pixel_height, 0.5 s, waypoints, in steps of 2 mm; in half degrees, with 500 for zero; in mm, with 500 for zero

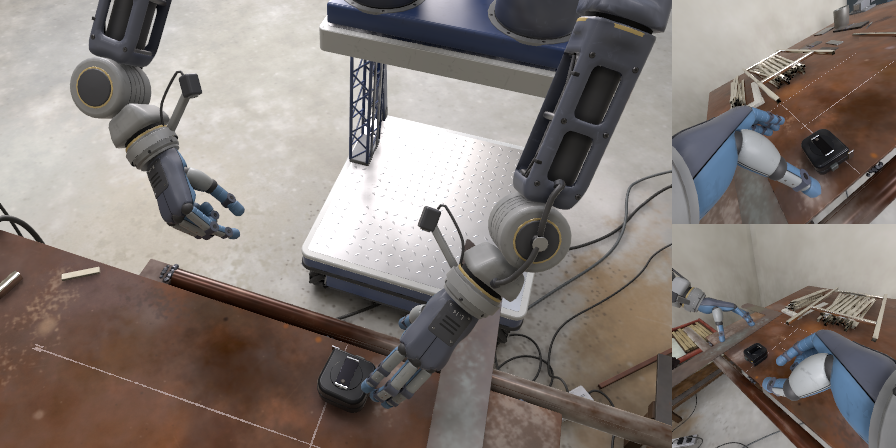R -132 581 495, 76 65 -3, -6 2 -100, 12, tips 13 22 105, 13 57 105, 5 37 63, -8 34 56. L 59 652 347, -44 89 14, 45 8 89, 81, tips 13 10 103, 18 -89 104, 3 -89 105, -11 -90 102. Camera 1470, 0 77 64, 100 1 0

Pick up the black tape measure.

R229240436497496489501t500500500i499501500m500500500r500500500 L374365397500500501500
